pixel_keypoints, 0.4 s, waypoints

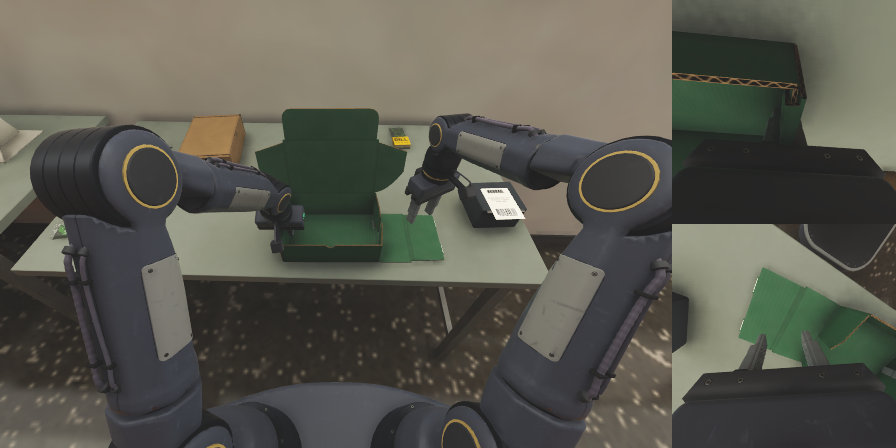R 209 -26 726, -6 65 75, -86 35 -37, 50. L -132 19 795, 1 36 93, -100 0 1, 9. Base. Head 0 50. Camera 1441, 0 -64 -77

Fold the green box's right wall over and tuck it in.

R607432516602484507577489522 L441492520445516517453516518 B500500500
